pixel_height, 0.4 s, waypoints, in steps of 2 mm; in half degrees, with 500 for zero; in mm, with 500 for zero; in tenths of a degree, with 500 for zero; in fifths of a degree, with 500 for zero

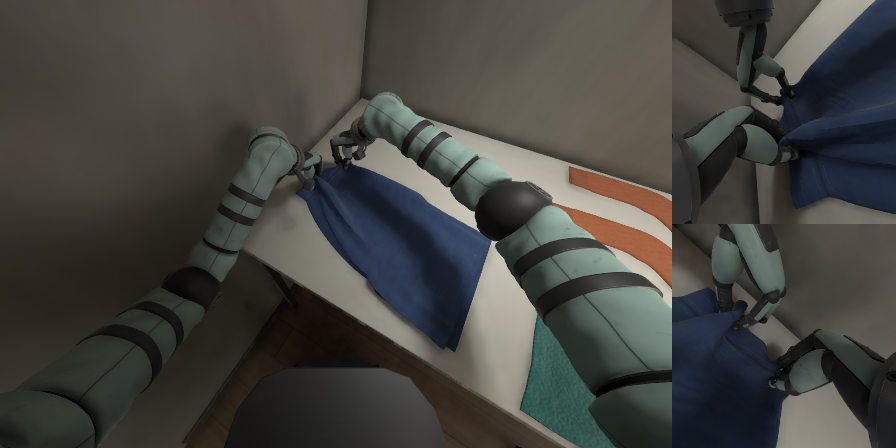R 15 441 483, 0 100 0, -76 0 65, 4, tips 13 27 105, 18 43 106, 3 43 107. L -58 447 423, 3 100 6, -47 7 -88, 3, tips 13 -32 106, 19 -48 106, 4 -47 106. Base. Head 0 42. Camera 1233, 0 84 54, 100 0 0

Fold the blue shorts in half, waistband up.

R340162396500500500496t504535483i497480489m502486492 L313181392500500500518t500515499i499485500m499483500 B500500500
